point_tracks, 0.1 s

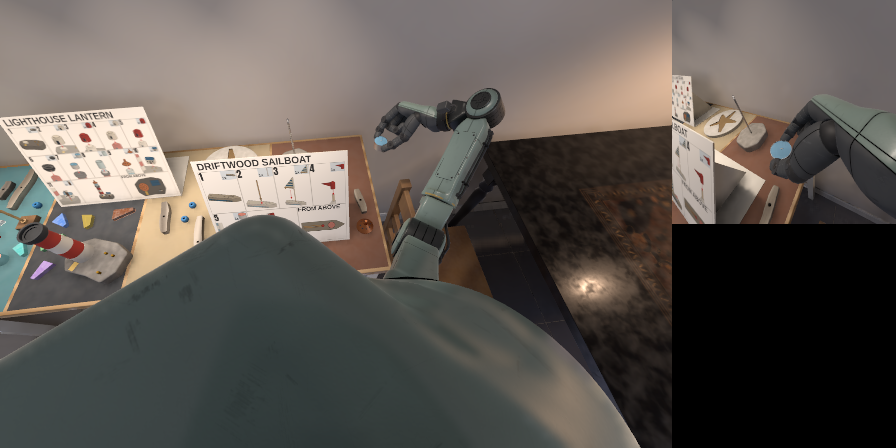R 136 -245 742, -66 52 54, -31 -84 44, 19, tips 20 30 149, 20 82 150, 8 54 76, -13 51 68. Base. Head 53 63. Camera 788, 0 -46 -89
0: (415.6, 107.5, 0.677)
1: (384.2, 143.9, 0.733)
2: (379.0, 134.6, 0.750)
3: (0.020, 0.030, 0.149)
4: (0.020, 0.082, 0.150)
5: (0.008, 0.054, 0.076)
6: (-0.013, 0.051, 0.068)
base: (0.000, 0.000, 0.000)
head: (0.925, 1.095)

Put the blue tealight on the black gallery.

0: (415.6, 107.5, 0.677)
1: (383.1, 142.0, 0.737)
2: (379.9, 136.3, 0.747)
3: (0.021, 0.040, 0.147)
4: (0.021, 0.073, 0.148)
6: (-0.013, 0.052, 0.068)
base: (-0.004, 0.000, -0.006)
